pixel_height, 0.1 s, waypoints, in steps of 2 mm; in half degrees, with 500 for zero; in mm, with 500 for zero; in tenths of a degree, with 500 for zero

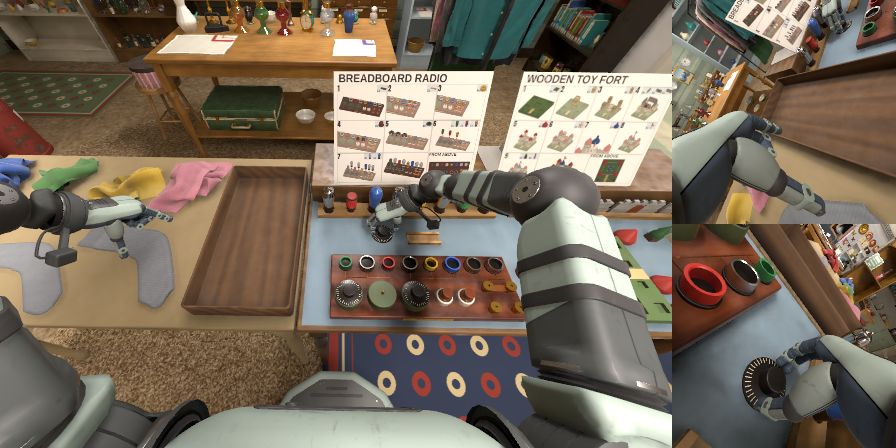R 145 616 433, 0 100 0, -100 0 1, 42, tips 12 12 104, 19 67 106, 5 67 105, -9 34 55. L -370 422 281, 0 100 0, -52 0 -86, 61, tips 12 11 103, 13 -89 104, 5 -36 62, -9 -34 55. Base. Camera 1397, 1 81 59, 100 -1 0

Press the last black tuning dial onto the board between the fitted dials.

R382229390499501500495t501504500i500496500m501496500r500500500 L146234488500501500501t500500500i500499500m500500500r500500500 B500500500
